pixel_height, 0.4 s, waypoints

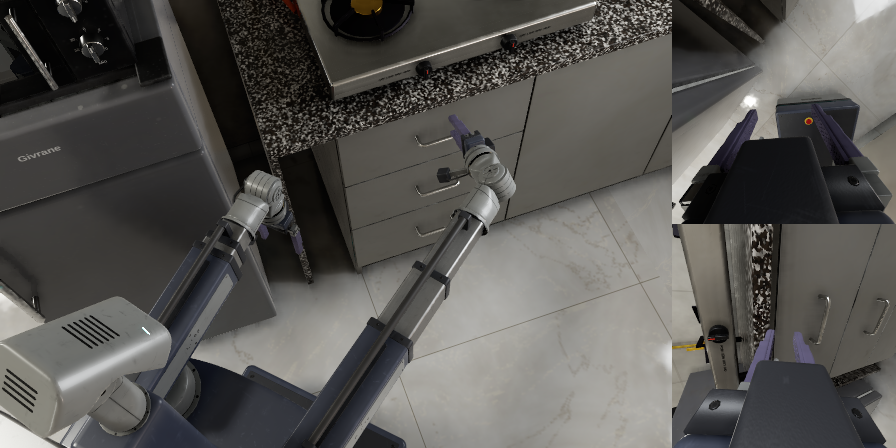R 133 1396 982, -26 41 87, 12 91 -39, 28. L -270 1537 787, 0 100 0, 89 0 -46, 80. Camera 1635, -8 88 47, 100 9 0

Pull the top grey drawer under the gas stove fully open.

R453138191501500501500 L284250051
